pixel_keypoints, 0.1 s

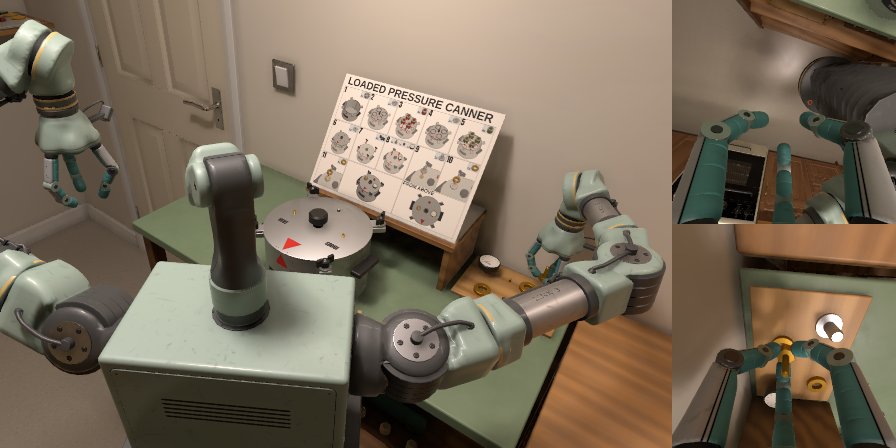R 488 119 1085, -6 79 61, -88 24 -40, 15, tips 0 -13 146, 14 9 145, -15 8 146. L -445 -57 823, -4 82 58, 99 -6 16, 41, tips 0 29 146, 25 -14 146, -25 -14 146. Base. Camera 771, 4 -82 -57

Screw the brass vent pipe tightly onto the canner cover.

R710498476693557476689564477t500511494i486491492m515492492 L230356500270449501230452500t500500500i500499500m500500500 B500500500
